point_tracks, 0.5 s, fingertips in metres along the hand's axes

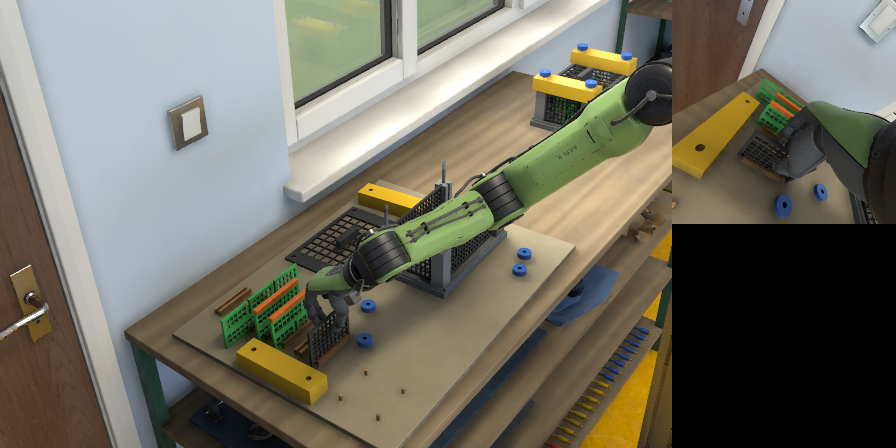R -16 177 1459, -1 80 60, -79 -37 49, 21, tips 15 29 125, 23 65 126, 6 65 125, -10 41 66. Base. Camera 1037, -6 -83 -55
0: (326.4, 269.5, 1.387)
1: (335.3, 325.4, 1.449)
2: (317.5, 315.7, 1.469)
3 thumb: (0.015, 0.029, 0.125)
4 index: (0.023, 0.065, 0.126)
5 middle: (0.006, 0.065, 0.125)
6 ring: (-0.010, 0.041, 0.066)
base: (0.000, 0.000, 0.000)

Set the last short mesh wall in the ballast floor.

0: (326.8, 269.6, 1.388)
1: (333.3, 324.1, 1.452)
2: (319.9, 316.7, 1.467)
3 thumb: (0.015, 0.035, 0.125)
4 index: (0.023, 0.059, 0.126)
5 middle: (0.006, 0.060, 0.125)
